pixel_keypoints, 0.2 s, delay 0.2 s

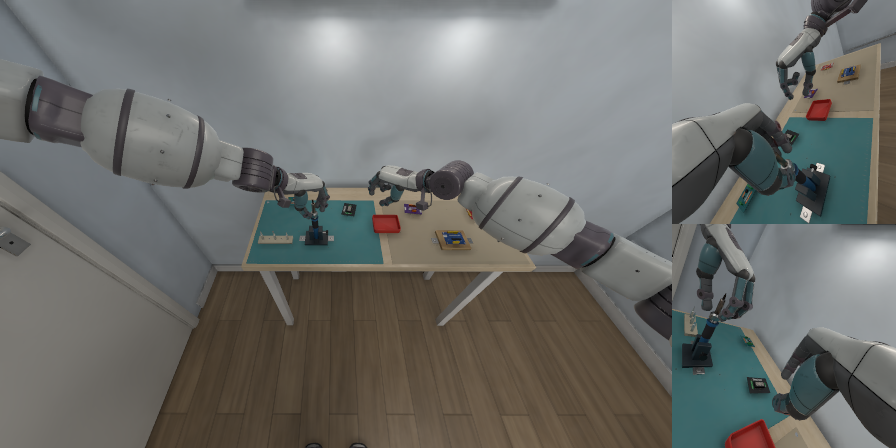R 145 -95 774, -27 41 87, -66 -74 15, 16, tips 21 32 153, 23 83 154, 9 54 93. L -71 -46 716, 9 60 80, -70 61 -38, 27, tips 21 -34 153, 34 -82 155, 9 -82 154. Base. Head 0 49. Camera 1445, 0 -66 -75

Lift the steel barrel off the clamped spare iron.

R558426499545464498536450500t500500499i500500500m500500500 L469434500473482503481472495t500500500i500500500m500500500 B500500500
